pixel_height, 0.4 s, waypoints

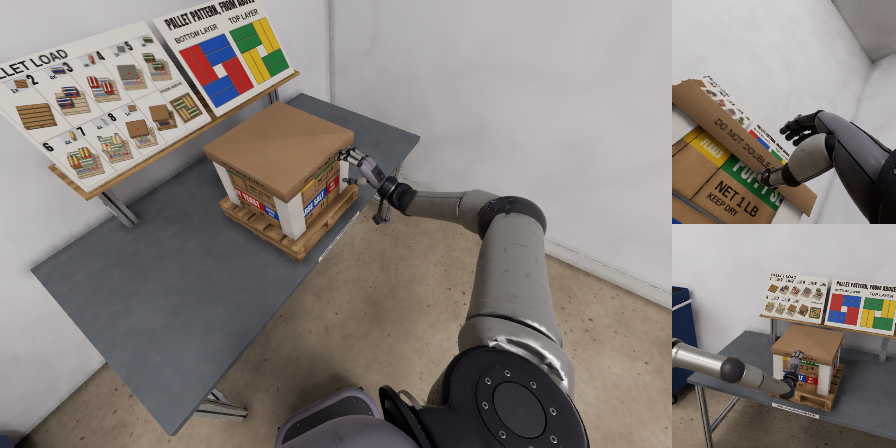R 17 491 558, -81 34 48, -27 -94 22, 57, tips 13 4 105, 18 74 105, 4 75 105, -11 75 102. Base. Head -23 53. Camera 789, 0 80 60, 100 0 0

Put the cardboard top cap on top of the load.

R360172315500499500500t500500500i500500500m500500500r500500500 B500500500
